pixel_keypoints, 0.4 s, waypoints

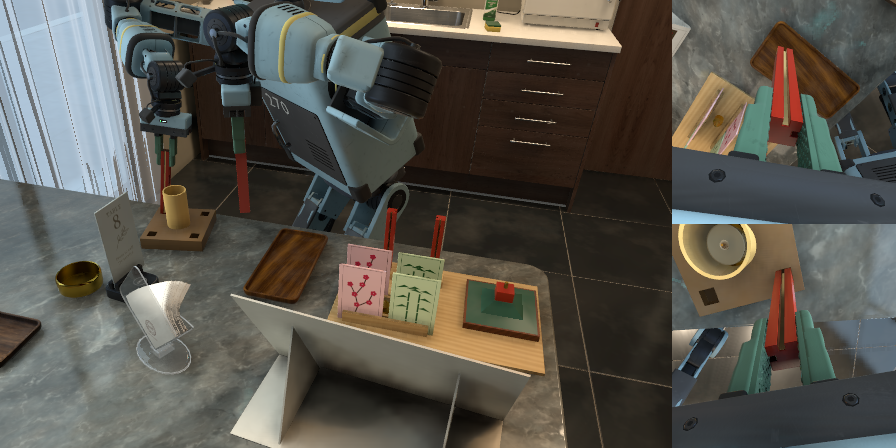R -422 -159 1373, -14 89 43, -99 -14 -3, 20. L -181 -150 1031, -3 84 54, -18 -53 83, 19. Base. Camera 783, 3 -85 -53

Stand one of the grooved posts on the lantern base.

R316344486327413494318413495 L399285500403375492403382508 B500500500
